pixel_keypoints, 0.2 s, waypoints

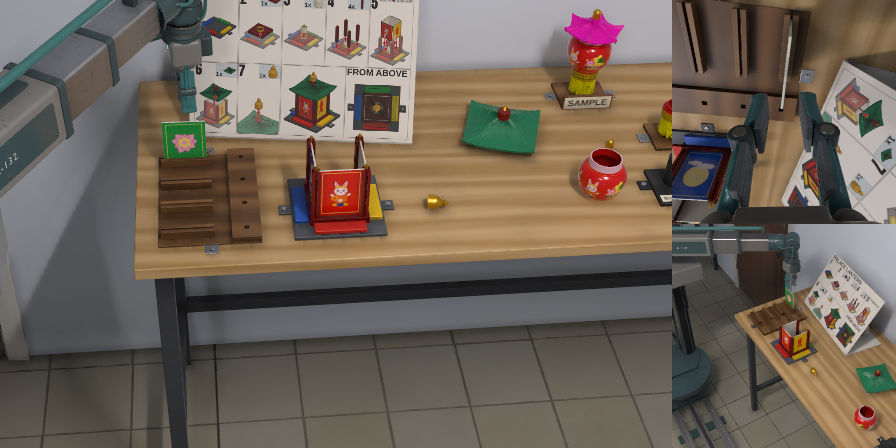R -259 -218 1947, -3 75 66, -26 -64 72, 26. Base. Camera 1284, 3 -75 -66

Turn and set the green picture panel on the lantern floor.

R343254518347352517347329517 B500500500
